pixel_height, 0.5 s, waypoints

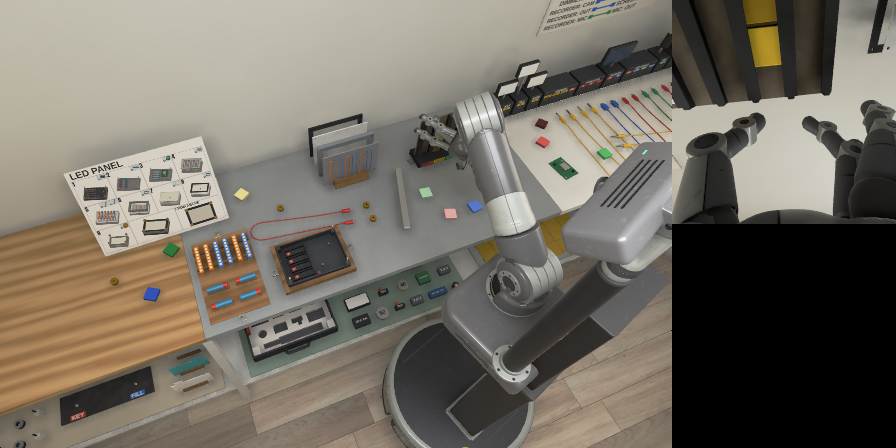R 377 1111 1142, -39 -2 92, -91 -15 -38, 50, tips 0 -38 176, 30 106 170, 0 36 179, -30 106 171. Base. Camera 1334, 0 84 54, 100 0 0

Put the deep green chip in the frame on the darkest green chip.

R394127248448473470506t500496500i500520486m500503500r500519486 B500500500
